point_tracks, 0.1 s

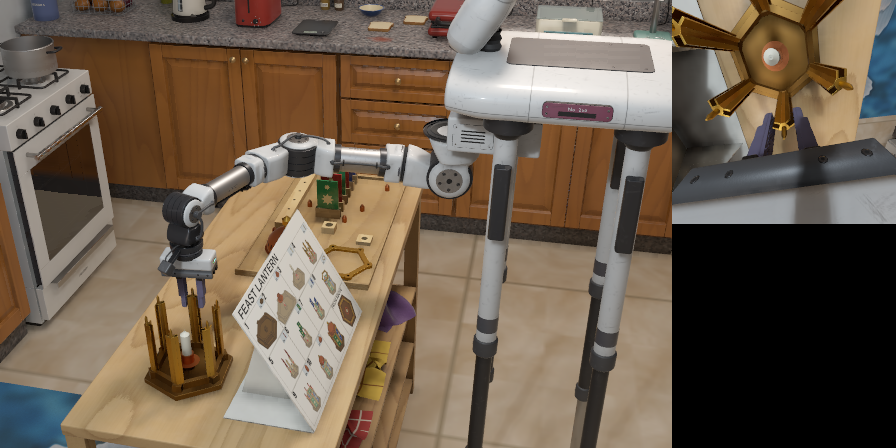R -310 167 1837, 2 88 48, -99 -5 13, 26. Base. Camera 1181, -2 -87 -49
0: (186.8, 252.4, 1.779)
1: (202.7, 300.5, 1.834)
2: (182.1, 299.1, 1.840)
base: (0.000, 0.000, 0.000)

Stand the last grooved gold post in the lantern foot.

0: (186.7, 252.4, 1.779)
1: (206.3, 300.8, 1.833)
2: (178.6, 298.9, 1.841)
